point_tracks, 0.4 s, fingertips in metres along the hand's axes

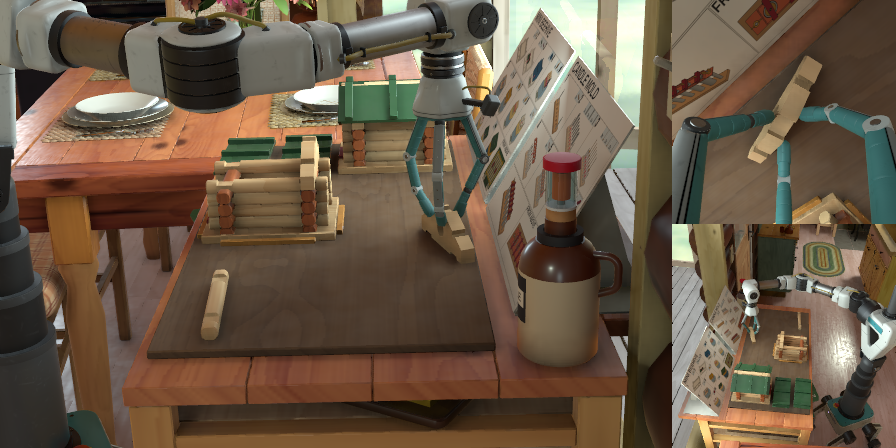R 156 -17 1617, 5 94 34, -96 14 -26, 33, tips 0 -19 201, 22 13 199, -22 13 199. Base. Camera 620, -4 -94 -35
0: (442.3, 131.0, 1.576)
1: (460.4, 208.7, 1.624)
2: (426.2, 213.8, 1.610)
3 thumb: (0.000, -0.019, 0.201)
4 index: (0.022, 0.013, 0.199)
5 middle: (-0.022, 0.013, 0.199)
base: (0.000, 0.000, 0.000)

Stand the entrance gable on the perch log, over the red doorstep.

0: (442.4, 131.0, 1.576)
1: (455.3, 209.4, 1.622)
2: (431.4, 213.0, 1.612)
3 thumb: (0.000, -0.008, 0.200)
4 index: (0.020, 0.009, 0.200)
5 middle: (-0.020, 0.009, 0.200)
